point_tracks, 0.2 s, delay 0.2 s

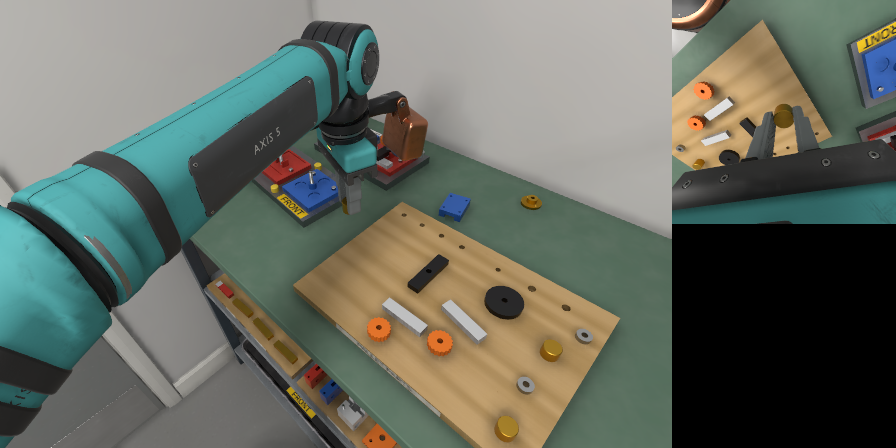R 22 -38 636, 8 73 68, -40 -60 70, 24. Camera 560, -8 -73 -68
0: (343.3, 133.5, 0.555)
1: (354.4, 206.9, 0.620)
2: (343.0, 191.9, 0.651)

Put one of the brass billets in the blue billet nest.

0: (308.9, 98.5, 0.629)
1: (318.8, 164.2, 0.703)
2: (315.2, 158.6, 0.717)
